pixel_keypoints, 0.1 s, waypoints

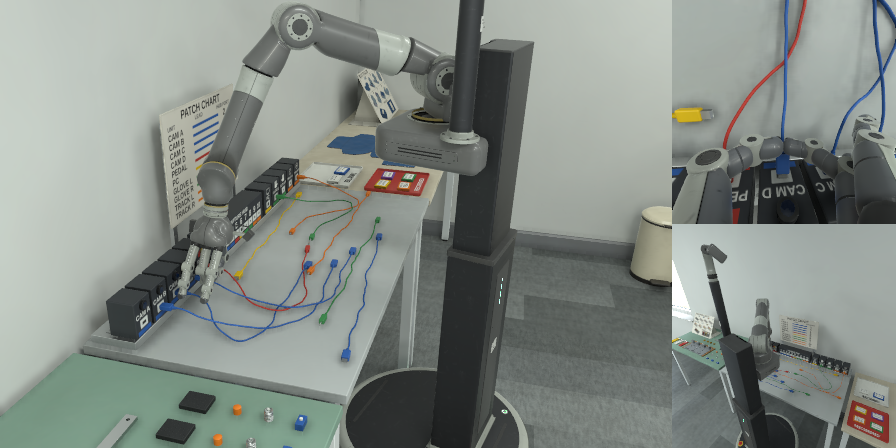R -318 145 1596, -12 96 26, -24 23 -94, 0, tips 0 -13 158, 30 101 174, 0 8 160, -30 95 176. Base. Camera 820, 1 -92 -40

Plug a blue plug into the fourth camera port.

R377518503375584501372587501t500504498i500506495m500492495r500500500 B500500499
